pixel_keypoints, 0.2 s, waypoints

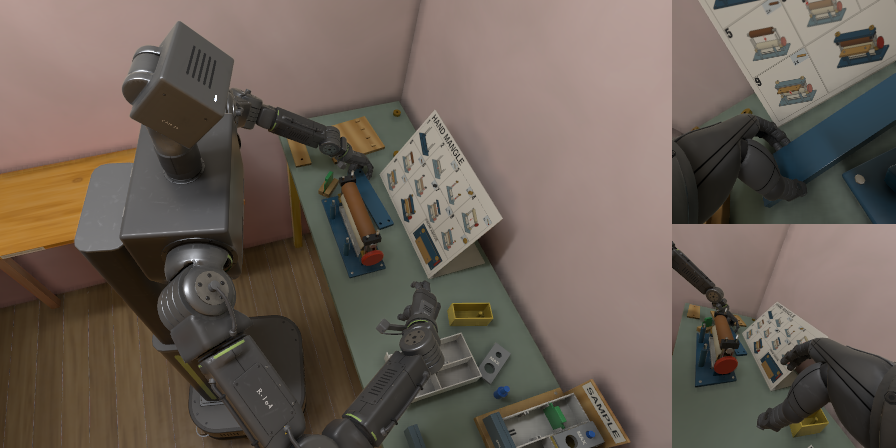R 169 180 1034, -17 16 97, 49 -84 22, 67, tips 13 0 105, 20 79 106, 5 79 106, -8 34 55, -18 33 50. L 83 -158 1528, 5 70 71, -92 30 -23, 46, tips 13 -8 105, 21 -66 105, 6 -66 105, -8 -33 50, -18 -34 44. Base. Camera 2050, 3 -55 -83

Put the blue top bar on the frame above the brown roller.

R590615500562641499581588501t500500500i500500500m500500500r500500500l500500500 L523386502516432502531426500t502463491i498519496m499518495r500499498l500499498 B500500500
